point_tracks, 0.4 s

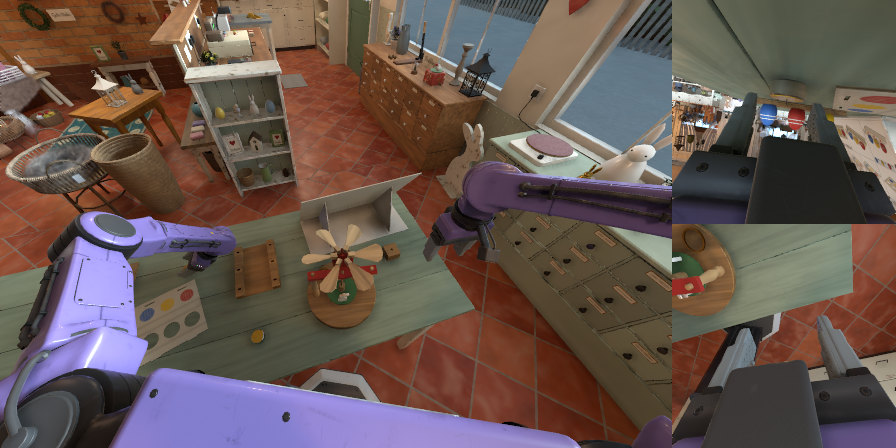R 259 66 538, 0 62 78, 98 -15 12, 70. L -535 149 798, -80 46 38, 16 77 -62, 58. Base. Camera 1531, 0 -62 -78
0: (465.7, 218.7, 0.444)
1: (425.4, 253.6, 0.533)
2: (460.0, 247.5, 0.544)
10: (204.4, 250.9, 0.753)
11: (181.9, 274.9, 0.774)
12: (187.5, 255.5, 0.822)
base: (0.000, 0.000, 0.000)

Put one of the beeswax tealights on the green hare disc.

0: (465.7, 218.9, 0.444)
1: (425.4, 253.8, 0.533)
2: (460.1, 247.6, 0.544)
10: (205.2, 252.0, 0.757)
11: (183.0, 275.8, 0.779)
12: (188.5, 256.5, 0.827)
